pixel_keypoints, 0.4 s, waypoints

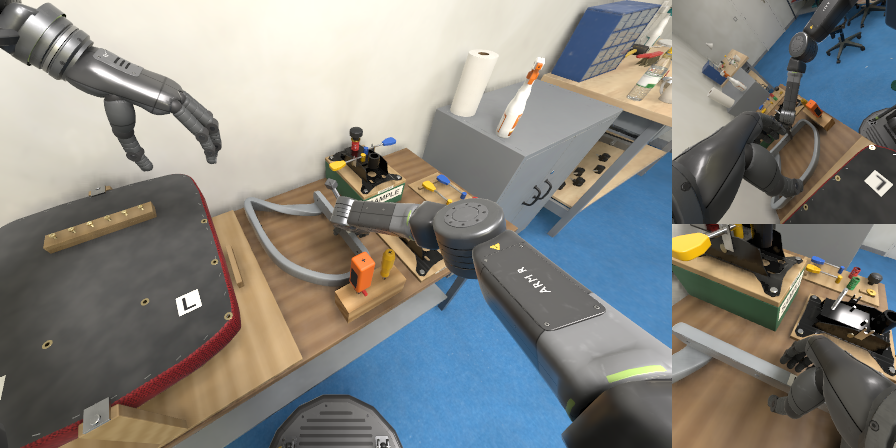R 30 17 858, -38 43 82, 81 -27 52, 52, tips 15 13 124, 21 81 125, 4 81 125, -12 81 122, -28 83 109. L -230 -96 383, 0 66 75, -96 20 -18, 74, tips 15 -2 124, 21 -91 125, 4 -92 125, -12 -93 122, -28 -94 108. Base. Head 0 48. Camera 718, 0 -66 -75

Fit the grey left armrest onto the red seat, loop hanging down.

R525481500500510503515503497t500505500i500495500m500495500r500495500l500494500 L295264500305408499378393501t500500500i500500500m500500500r500500500l500500500 B500500500
